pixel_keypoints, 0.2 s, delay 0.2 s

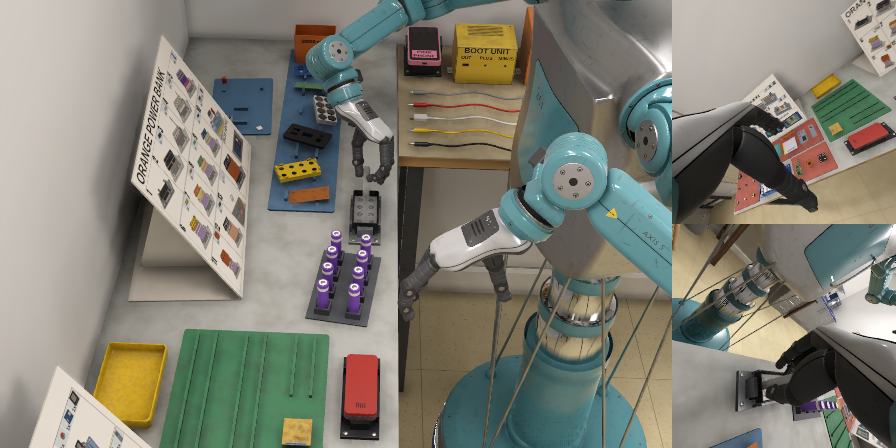R 61 -93 1742, -8 89 44, 75 34 -56, 23, tips 15 26 126, 21 70 127, 4 58 121. L 142 89 1121, -1 74 67, 99 -10 13, 96, tips 15 12 123, 21 -106 124, 4 -106 125. Base. Camera 1997, 1 -74 -67

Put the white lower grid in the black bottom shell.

R538331500513412508551435492t501462497i495535497m502485457 L629498500665602500571618500 B500500500
